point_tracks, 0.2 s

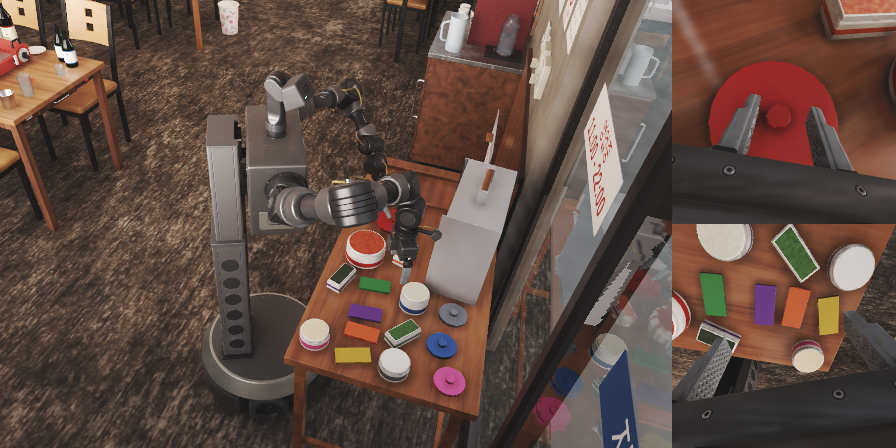R 184 120 1568, -7 75 66, 14 66 -74, 110. L 233 -44 2142, 37 93 5, -81 35 -48, 46. Base. Camera 1411, 7 -75 -66
0: (404.5, 233.9, 1.489)
1: (393.3, 248.6, 1.616)
2: (403.4, 280.7, 1.521)
10: (382.5, 183.9, 2.136)
11: (387.2, 214.7, 2.126)
12: (399.7, 209.2, 2.158)
base: (0.000, 0.000, 0.000)

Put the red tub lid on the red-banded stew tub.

0: (404.4, 233.8, 1.489)
1: (393.2, 248.5, 1.616)
2: (403.3, 280.5, 1.521)
10: (382.5, 184.4, 2.138)
11: (387.3, 215.3, 2.128)
12: (399.8, 209.7, 2.159)
